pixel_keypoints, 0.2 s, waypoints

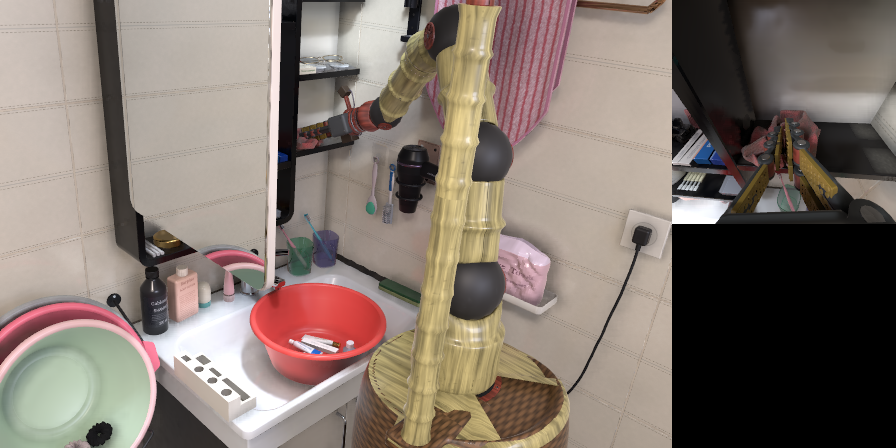R -79 -245 1650, -73 10 68, 63 -29 72, 4. Camera 971, 6 -91 -40

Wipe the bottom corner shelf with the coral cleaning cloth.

R501358483463375478467373475
